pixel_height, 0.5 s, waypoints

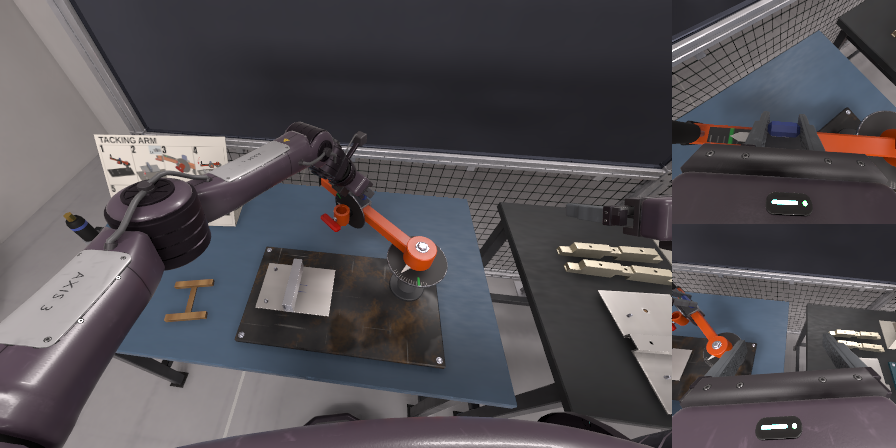R 428 313 290, 6 66 74, 99 -11 2, 110. L 76 535 565, 47 79 40, 65 0 -76, 40. Base. Head -5 50. Camera 767, 0 77 64, 100 0 0

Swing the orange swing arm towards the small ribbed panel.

R616206454500500500500 L363189231500499500518 B500500500
